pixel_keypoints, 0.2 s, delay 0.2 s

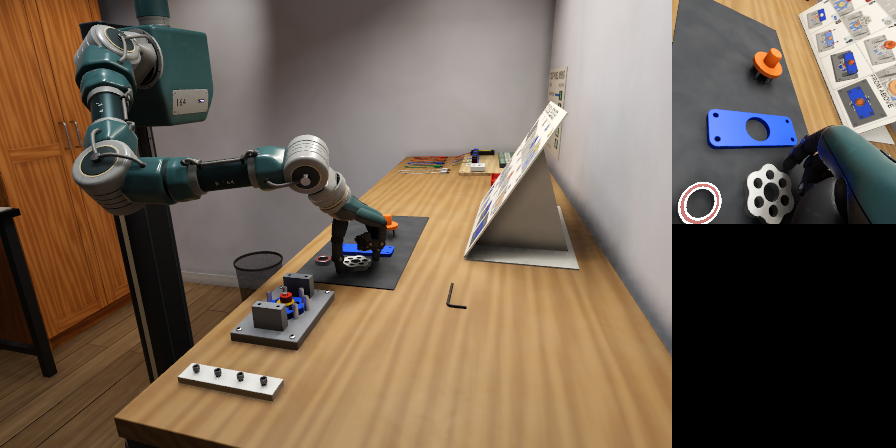R 42 67 795, 5 95 30, 82 -21 53, 44, tips 15 6 124, 15 87 125, 6 44 74, -10 40 66, -21 39 59. Base. Camera 318, -6 -95 -30

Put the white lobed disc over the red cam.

R519459501510559504533547498t500506500i500494500m500500500r500500500l500500500 B500500500
